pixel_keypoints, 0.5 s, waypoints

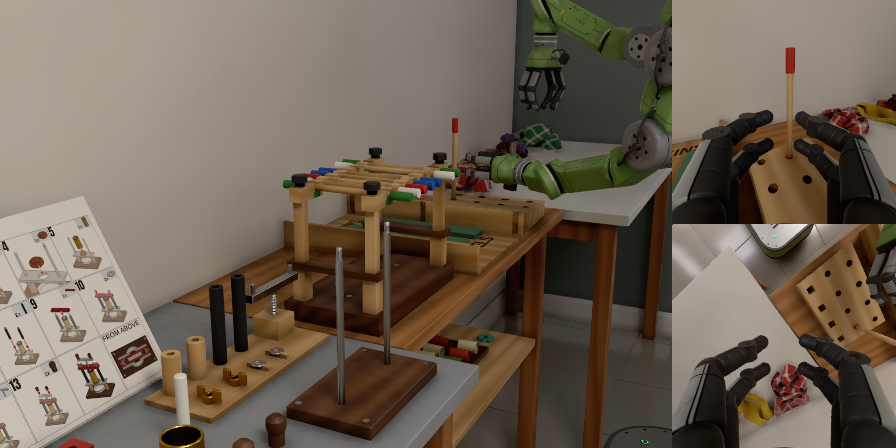R 542 -316 2125, -1 97 24, -90 10 -43, 33, tips 18 -25 146, 18 25 147, -18 24 146, -18 -25 147. L 351 -154 2006, -56 -21 80, 83 -13 54, 24, tips 18 20 146, 18 -20 147, -18 -20 147, -18 20 147. Base. Camera 1301, -2 -96 -26

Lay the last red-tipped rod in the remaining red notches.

R706252500709320499695321501t500499500i500500500m500499501r500501500 L649411537624400536613402539i500500500m500500500r500500500 B500500500
